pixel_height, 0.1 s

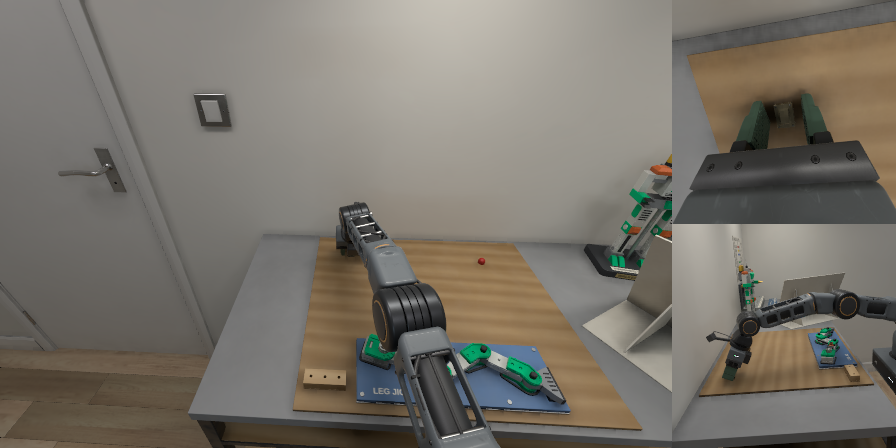R 48 595 731, 0 90 44, 100 0 0, 42. Base. Camera 622, 0 57 82, 100 0 0

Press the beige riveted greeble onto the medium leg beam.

R350248027500500500462
